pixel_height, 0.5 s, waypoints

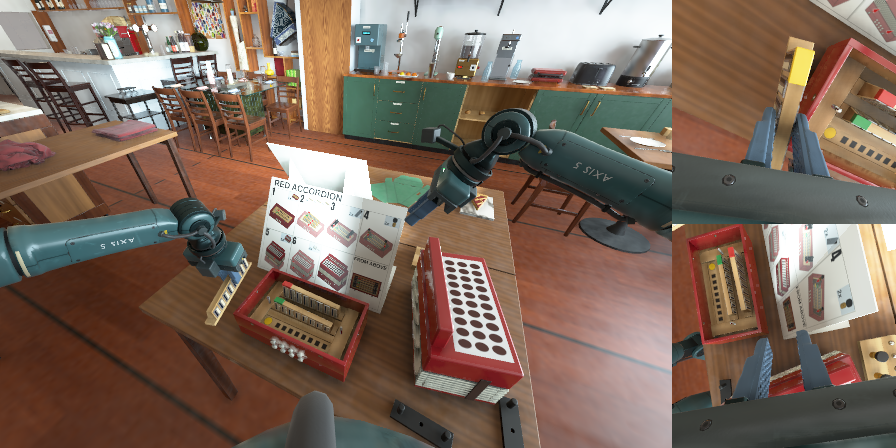R 159 301 415, -46 87 20, 40 1 92, 26. L -255 478 398, 2 98 17, 99 1 -16, 17. Base. Head -4 38. Camera 630, 0 62 79, 100 0 0

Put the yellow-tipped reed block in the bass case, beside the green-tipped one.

R413213329 L251287155500435500483 B500500500
